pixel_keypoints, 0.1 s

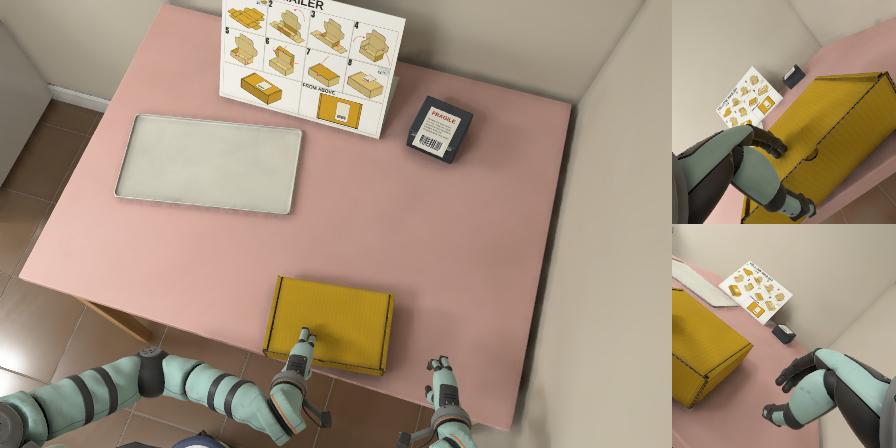R 178 289 1133, -11 9 99, 21 -97 12, 26, tips 13 20 105, 18 59 105, 4 58 105. L -58 265 1212, 4 18 98, -16 97 -17, 64, tips 13 -1 105, 18 -77 105, 4 -77 105. Base. Camera 2080, 0 -38 -93

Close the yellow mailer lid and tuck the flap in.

R612745500591744501596712500t500500500i500500501m500500501 L464699503467725503474667503t500500500i500500499m500503501 B500500500
